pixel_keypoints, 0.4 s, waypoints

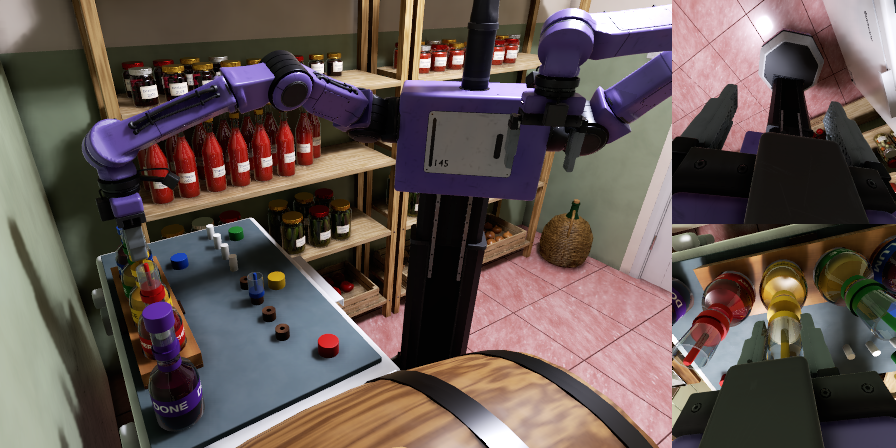R -389 48 866, 0 88 47, -52 -40 75, 35. L 374 -115 819, 0 88 47, -98 -8 16, 94. Base. Camera 1522, 0 -88 -47

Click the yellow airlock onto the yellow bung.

R291472515306560521303546508 B500500500
